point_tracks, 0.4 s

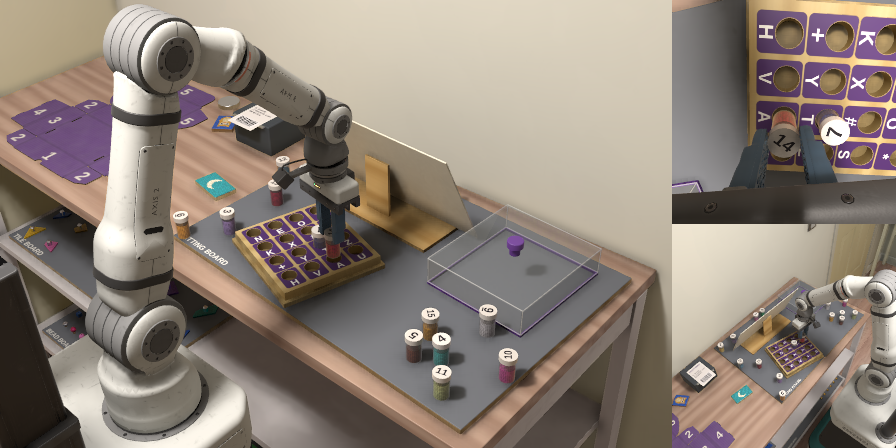R -7 13 1526, 5 81 58, -61 -44 66, 27. Base. Camera 996, -5 -81 -58
0: (327.2, 172.8, 1.456)
1: (339.0, 236.6, 1.510)
2: (322.7, 224.7, 1.541)
base: (0.000, 0.000, 0.000)

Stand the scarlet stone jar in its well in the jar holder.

0: (327.5, 178.1, 1.462)
1: (338.5, 240.8, 1.518)
2: (323.7, 229.9, 1.546)
